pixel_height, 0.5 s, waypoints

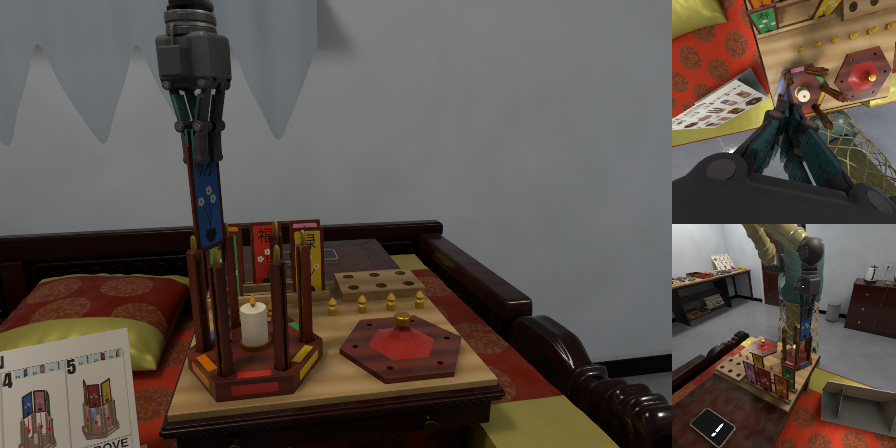R -185 48 595, 0 100 0, 93 0 -36, 3. Base. Camera 599, 0 25 97, 100 1 0

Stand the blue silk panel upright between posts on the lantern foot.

R208210467500499501497 B500500500
